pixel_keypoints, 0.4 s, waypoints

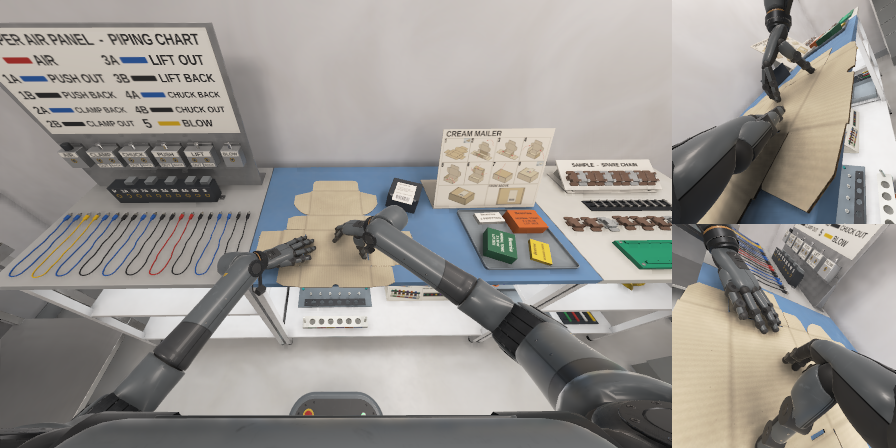R 48 79 780, -4 67 74, -77 -50 40, 96, tips 17 -13 122, 29 106 123, 6 107 124, -18 107 121. L -149 147 787, 20 49 85, -70 68 -22, 27, tips 59 -103 74, 33 -139 101, 6 -153 101, -22 -144 97. Base. Head 0 49. Camera 1515, 0 -66 -75

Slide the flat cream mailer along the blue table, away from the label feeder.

R516511476527559477500531479t500500500i500500500m500500500r500500500 L442558486450585486463568489t500500500i500496494m500500500r500500500 B500500500 E500500
